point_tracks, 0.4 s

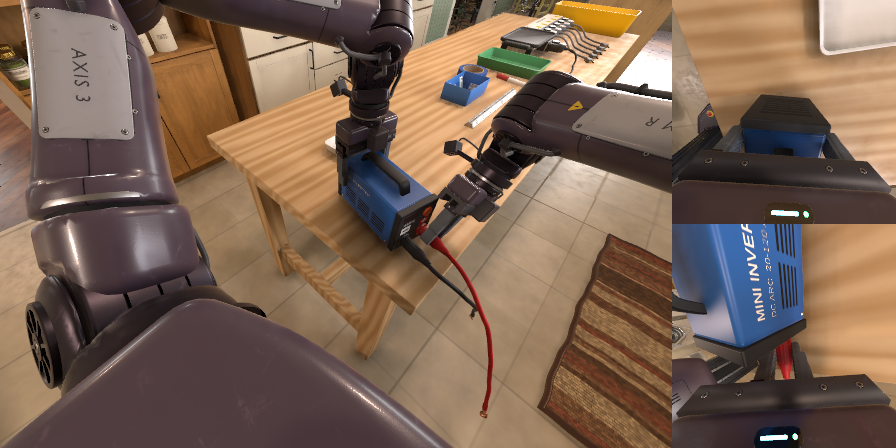R 182 24 482, -49 73 47, 70 2 71, 21. L 58 -115 551, 0 64 77, 85 -41 34, 90. Camera 424, 0 -64 -77
0: (478.5, 184.9, 0.426)
1: (425.8, 235.8, 0.467)
2: (435.2, 235.5, 0.497)
10: (366.7, 117.3, 0.459)
11: (381.4, 161.9, 0.570)
12: (340.3, 179.1, 0.533)

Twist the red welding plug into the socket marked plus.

0: (481.8, 190.8, 0.450)
1: (429.0, 236.2, 0.474)
2: (431.6, 238.1, 0.490)
10: (366.6, 117.1, 0.458)
11: (376.1, 163.9, 0.564)
12: (346.4, 176.7, 0.537)
